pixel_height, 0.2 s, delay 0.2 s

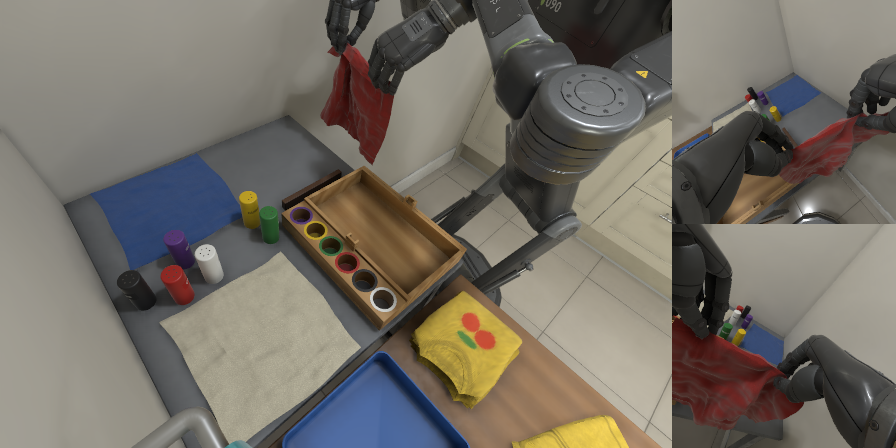R 42 335 745, -24 95 -22, -80 -32 -51, 0, tips 17 40 124, 23 51 126, 8 50 126, -13 47 122, -27 49 109. L 115 334 629, -13 94 30, 87 -3 49, 0, tips 17 -45 123, 22 -57 126, 4 -51 124, -12 -48 122, -28 -50 109. Base. Camera 608, 6 78 62, 100 -8 0

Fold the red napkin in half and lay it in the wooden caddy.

R344051253498495503500t503531483i497481491m497489494r500500500l500500500 L384080254498495503500t500491496i499510496m500502499l500500500 B500500500
